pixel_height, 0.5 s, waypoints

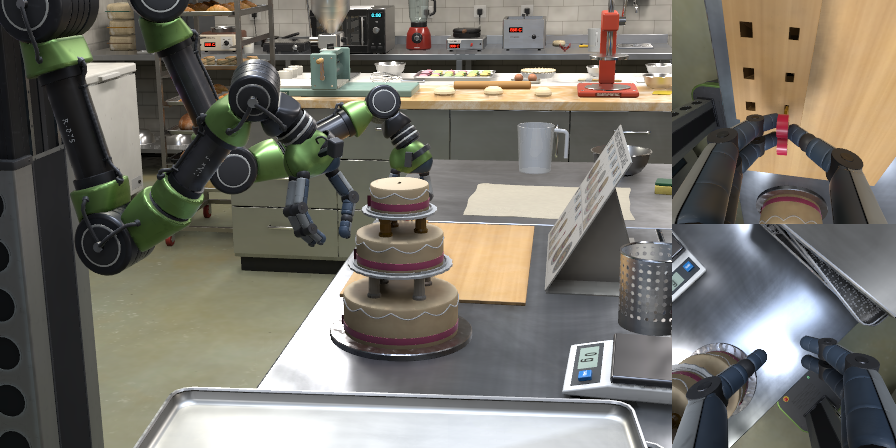R -20 402 1468, 21 94 -27, -79 0 -61, 36, tips 0 -27 145, 12 26 147, -12 26 146. L 138 539 2104, -9 99 -8, 97 7 -22, 4, tips 0 11 145, 12 -11 146, -12 -10 147. Base. Camera 656, -1 26 97, 100 2 0

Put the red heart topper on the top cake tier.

R328230254500500500501t500500500i500500500m500500500 L440118310500500500496t500479488i500517492m500519491 B500500500
